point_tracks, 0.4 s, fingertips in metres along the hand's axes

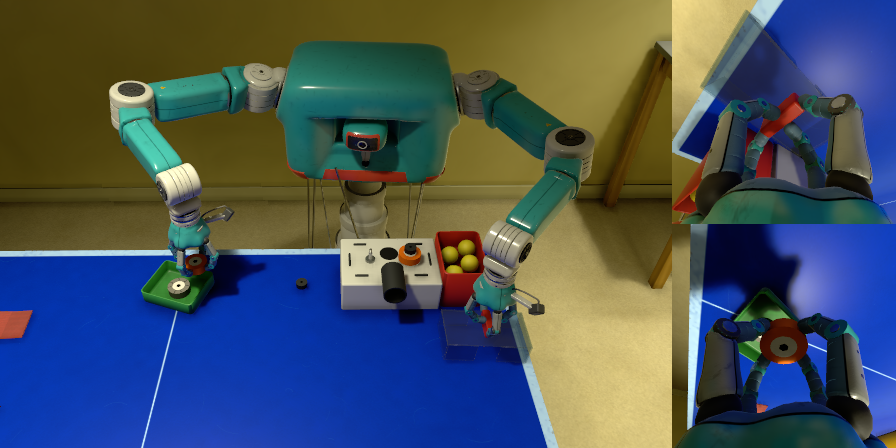R -306 85 1281, 0 76 65, -31 62 -72, 43, tips 0 -28 122, 28 0 122, 0 28 122, -28 0 122. L 309 198 1198, -1 76 65, -1 65 -76, 49, tips 0 29 122, 14 0 117, 0 -33 122, -9 0 114. Base. Camera 1773, 0 -76 -65
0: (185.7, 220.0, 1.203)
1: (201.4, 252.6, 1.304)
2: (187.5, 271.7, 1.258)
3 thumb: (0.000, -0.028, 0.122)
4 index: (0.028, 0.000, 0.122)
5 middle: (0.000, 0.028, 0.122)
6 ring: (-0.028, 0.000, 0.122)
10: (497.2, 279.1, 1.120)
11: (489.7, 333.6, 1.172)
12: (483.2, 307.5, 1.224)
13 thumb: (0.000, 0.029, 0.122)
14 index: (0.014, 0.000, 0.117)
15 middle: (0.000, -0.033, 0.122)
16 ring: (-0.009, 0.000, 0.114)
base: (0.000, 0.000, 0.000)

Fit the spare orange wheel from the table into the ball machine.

0: (232.4, 208.7, 1.195)
1: (242.8, 244.4, 1.291)
2: (234.7, 259.0, 1.256)
3 thumb: (0.000, -0.004, 0.110)
4 index: (-0.006, 0.000, 0.103)
5 middle: (0.000, -0.006, 0.103)
6 ring: (0.007, 0.000, 0.102)
10: (497.4, 279.0, 1.120)
11: (489.1, 330.7, 1.177)
12: (484.0, 310.1, 1.218)
13 thumb: (0.000, -0.002, 0.106)
14 index: (-0.006, -0.012, 0.104)
15 middle: (-0.008, 0.018, 0.083)
16 ring: (0.019, -0.001, 0.076)
